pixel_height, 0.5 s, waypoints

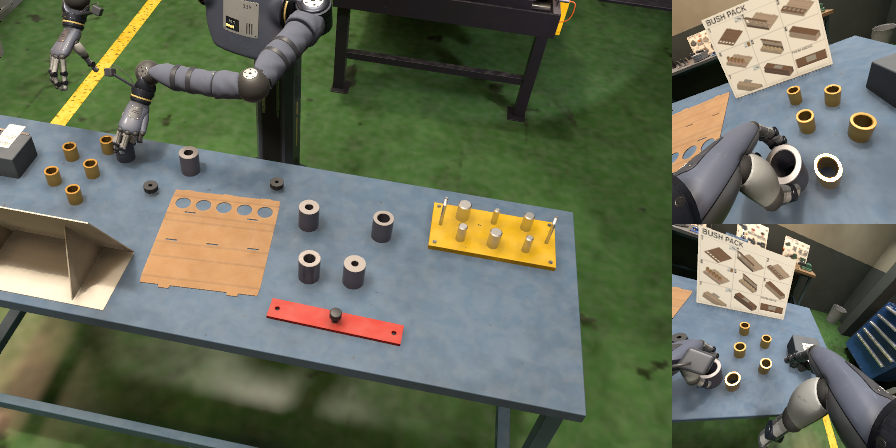R -682 1177 1680, 24 96 -17, -57 0 -82, 96, tips 15 -12 123, 21 106 124, 4 106 125, -13 107 122, -28 104 102. L -555 1318 1560, -32 95 2, 5 0 100, 48, tips 15 -14 124, 25 -76 125, 7 -78 125, -10 -40 59, -21 -39 54. Base. Camera 1371, 4 72 69, 100 -5 0

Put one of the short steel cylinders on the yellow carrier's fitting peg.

R078076195t500500500i500500500m500500500r500500500l500500500 L120132093500500501485t505457486i497522495m499521494r499498498l500499498 B500500500
